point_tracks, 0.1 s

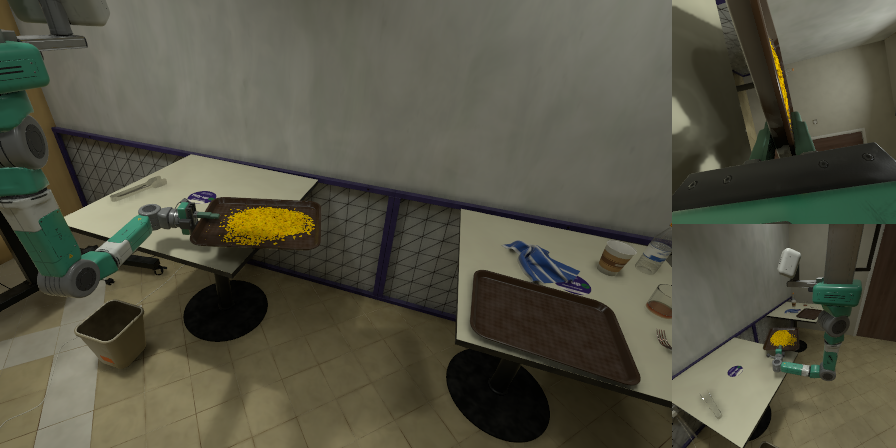R -427 -14 1198, 100 4 7, 7 -84 -54, 22. Base. Camera 1521, 6 -84 -54
0: (180.9, 217.6, 1.190)
1: (216.1, 224.0, 1.209)
2: (214.7, 214.1, 1.187)
base: (0.000, 0.000, 0.000)

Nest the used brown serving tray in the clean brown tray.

0: (196.7, 214.1, 1.211)
1: (229.2, 220.3, 1.208)
2: (228.6, 215.5, 1.197)
